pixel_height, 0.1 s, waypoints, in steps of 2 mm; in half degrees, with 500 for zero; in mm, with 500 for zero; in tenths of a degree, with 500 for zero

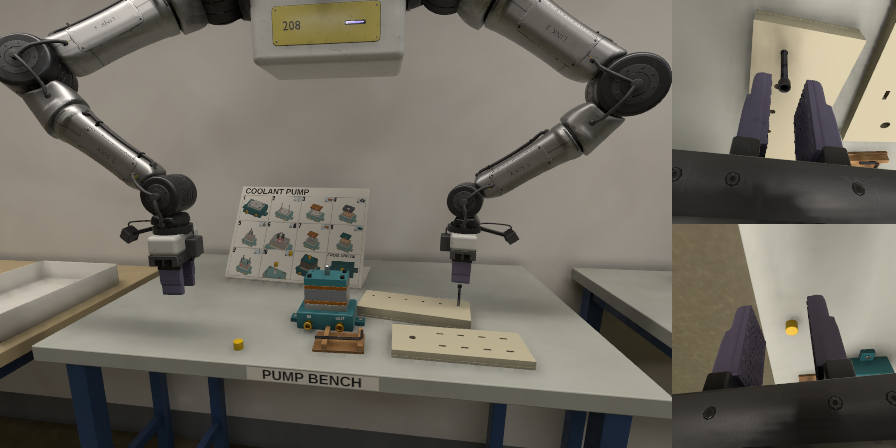R -304 250 641, 0 100 0, 4 0 100, 34. L 282 281 760, 0 100 0, -32 0 -95, 21. Base. Camera 1240, 0 21 98, 100 1 0

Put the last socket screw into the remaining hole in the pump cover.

R179282495500501500500 L459276477500501500500 B500500500
